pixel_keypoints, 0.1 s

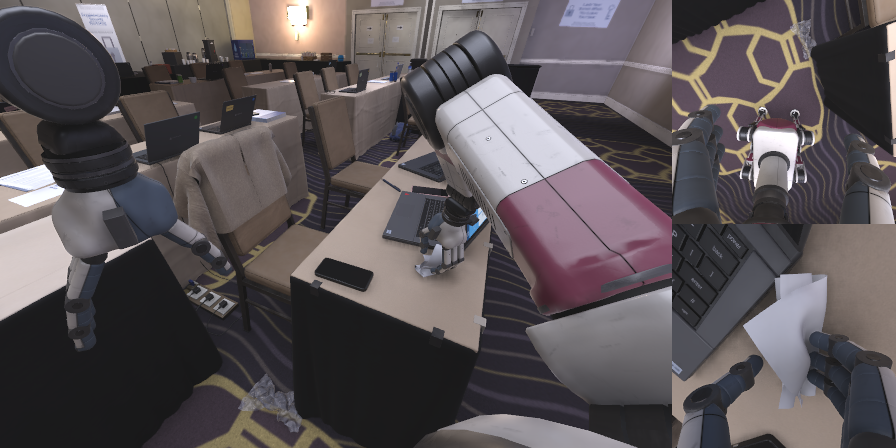R 266 92 753, -10 71 69, 48 65 -60, 47, tips 0 -32 145, 23 35 146, 0 33 147, -23 33 146. L -213 80 330, 0 83 55, 80 -33 50, 126, tips 0 76 145, 23 -74 147, 0 -74 147, -23 -74 147. Camera 519, 0 -83 -55

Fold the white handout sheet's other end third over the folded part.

R611502503584533506603562500t500496500i500505500m500501500r500509500 L280468501
